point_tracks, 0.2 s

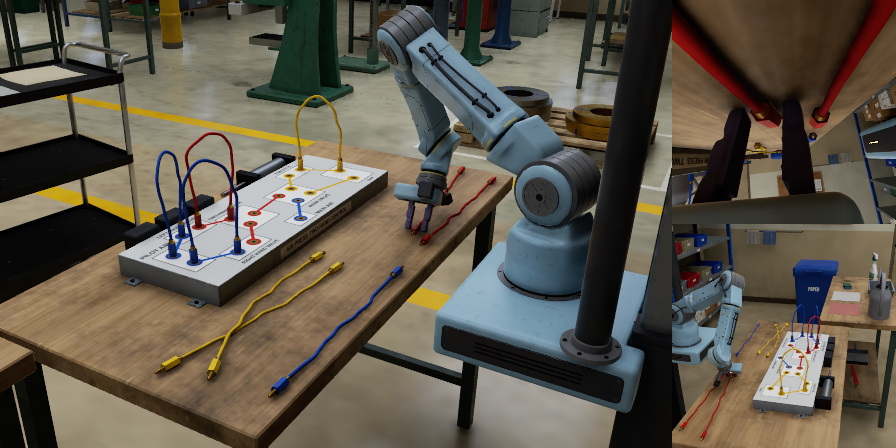R 194 5 1604, -22 97 -10, 92 17 -36, 26. Base. Camera 685, 1 -91 -42
0: (432.5, 173.8, 1.616)
1: (411.6, 223.4, 1.613)
2: (431.3, 227.0, 1.596)
base: (0.000, 0.000, 0.000)

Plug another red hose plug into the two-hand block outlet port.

0: (432.4, 173.8, 1.616)
1: (416.9, 224.3, 1.608)
2: (425.5, 225.9, 1.600)
